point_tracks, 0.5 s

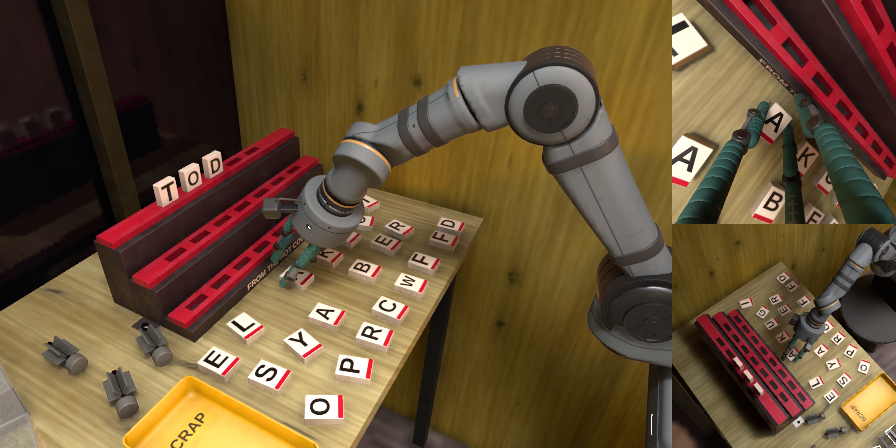R -84 76 870, -42 57 70, -73 -68 11, 43. Base. Camera 571, 0 -83 -55
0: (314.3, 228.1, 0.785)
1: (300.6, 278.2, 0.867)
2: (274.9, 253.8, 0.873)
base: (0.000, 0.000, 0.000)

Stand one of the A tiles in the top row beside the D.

0: (325.3, 214.0, 0.776)
1: (296.8, 260.2, 0.856)
2: (274.4, 233.1, 0.855)
